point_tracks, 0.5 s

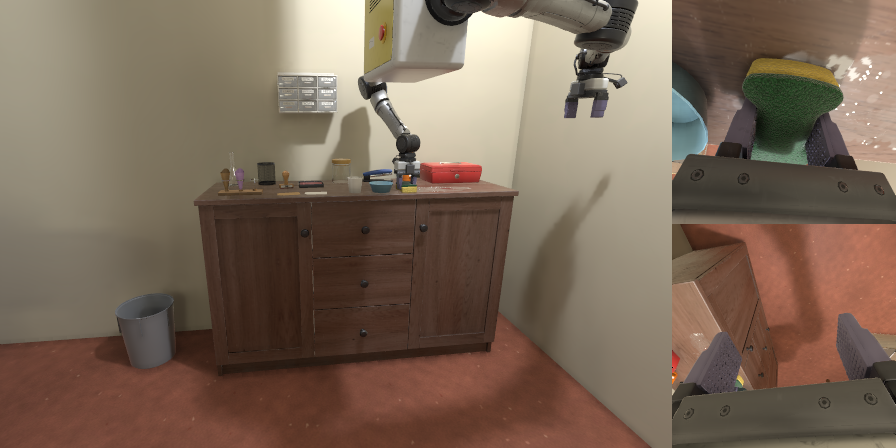R 805 -358 1139, 0 96 27, 17 27 -95, 94. L 293 -158 1460, 1 96 27, 99 -4 12, 46. Base. Camera 1067, 0 -96 -27
0: (589.5, 73.3, 1.106)
1: (568.3, 113.6, 1.193)
2: (597.8, 112.5, 1.085)
10: (406.5, 155.9, 1.427)
11: (412.8, 184.8, 1.464)
12: (397.4, 185.3, 1.456)
base: (0.000, 0.000, 0.000)

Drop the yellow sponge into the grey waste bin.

0: (589.5, 73.3, 1.106)
1: (568.3, 113.6, 1.192)
2: (597.8, 112.6, 1.084)
10: (405.7, 156.4, 1.441)
11: (411.5, 185.1, 1.478)
12: (396.9, 185.5, 1.470)
